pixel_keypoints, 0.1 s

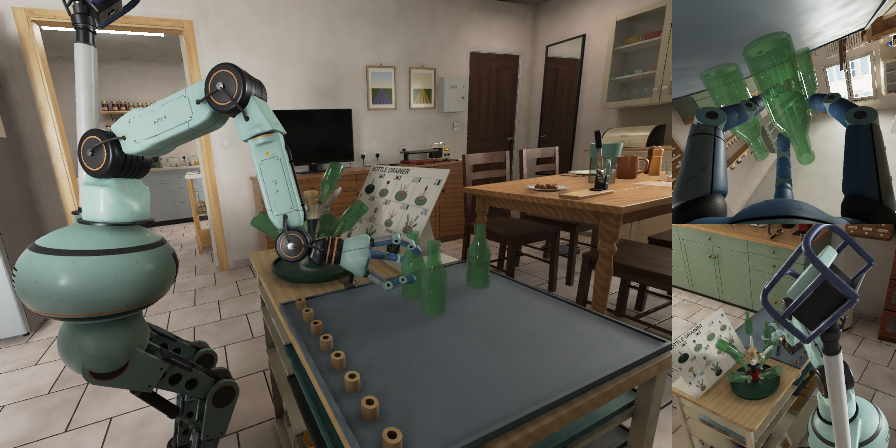R 158 85 697, 99 17 0, 15 -88 45, 56, tips 0 -33 147, 34 20 147, -30 17 147. Base. Camera 344, -6 -97 -23

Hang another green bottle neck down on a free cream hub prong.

R517544500571576506573538494t500509497i487492496m510495497 B500500500
